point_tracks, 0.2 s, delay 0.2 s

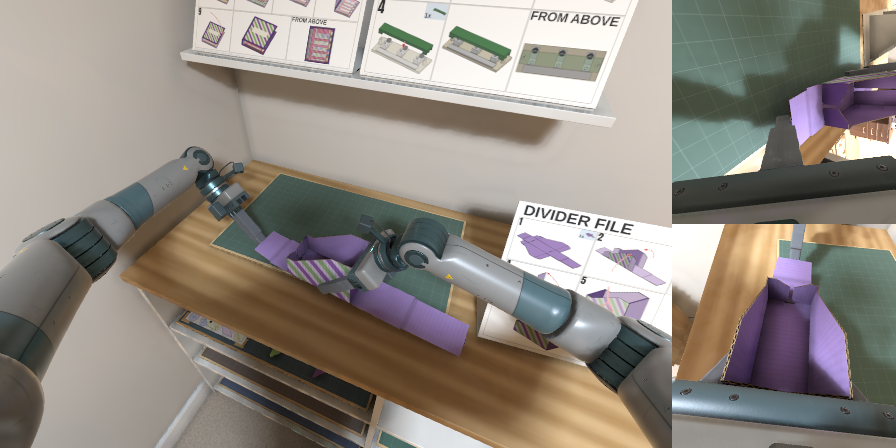R -1 114 733, -58 31 76, 51 -59 63, 88. L -186 54 826, 61 76 23, 61 -26 -75, 0. Base. Head 10 43. Camera 649, 0 -73 -69
0: (368.6, 260.7, 0.642)
1: (322.2, 288.9, 0.699)
2: (345.9, 256.7, 0.766)
10: (232.4, 208.2, 0.799)
11: (265.4, 242.8, 0.819)
12: (262.0, 244.5, 0.834)
base: (0.000, 0.000, 0.000)
head: (0.180, 0.754)

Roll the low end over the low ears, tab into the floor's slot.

0: (361.0, 249.6, 0.675)
1: (317.8, 278.3, 0.730)
2: (338.4, 248.6, 0.797)
10: (232.4, 190.7, 0.771)
11: (267.7, 225.9, 0.793)
12: (263.9, 228.1, 0.808)
